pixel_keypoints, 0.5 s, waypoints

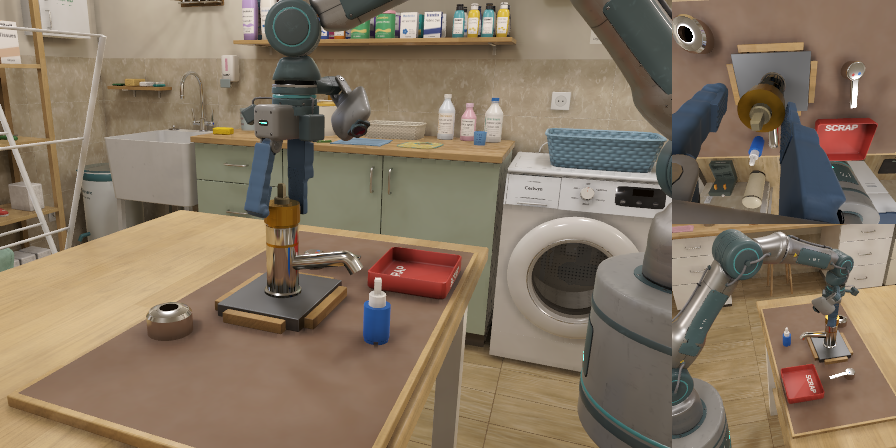R -61 -28 820, -1 97 26, 65 -19 73, 66. Camera 354, 1 -96 -26

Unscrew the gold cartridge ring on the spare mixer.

R462353499439481507485469493
